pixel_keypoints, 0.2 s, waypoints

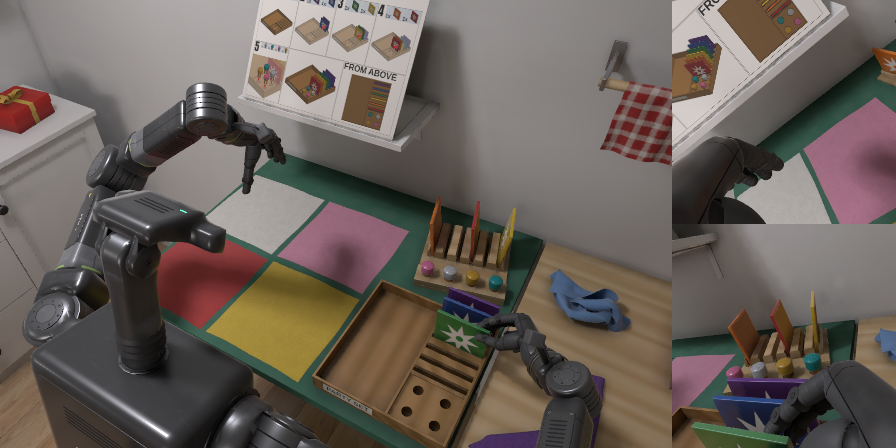R 288 211 1023, -66 14 73, 50 -65 58, 3, tips 15 35 125, 24 55 125, 7 52 125, -10 43 56, -22 42 51. L -148 -105 1083, 3 74 67, -51 59 -63, 96, tips 15 12 123, 21 -106 124, 4 -106 125, -13 -107 122, -28 -104 102. Base. Camera 956, -3 -74 -67

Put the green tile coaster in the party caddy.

R703660502643668499648652503t500497499i500503500m500504500r500499500l500500500 L420347500410445500444401500 B500500500
